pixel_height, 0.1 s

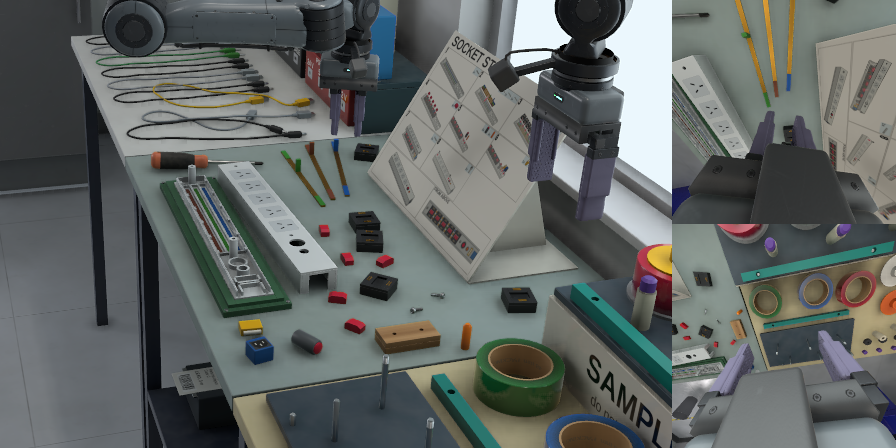R 275 472 1069, 0 100 0, 34 0 -94, 94. L 51 652 1692, 0 100 -1, 100 0 -6, 28. Base. Camera 786, 2 44 90, 100 -5 0

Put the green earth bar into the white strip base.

R564187314500500500500 L324128110501474500500 B500500500
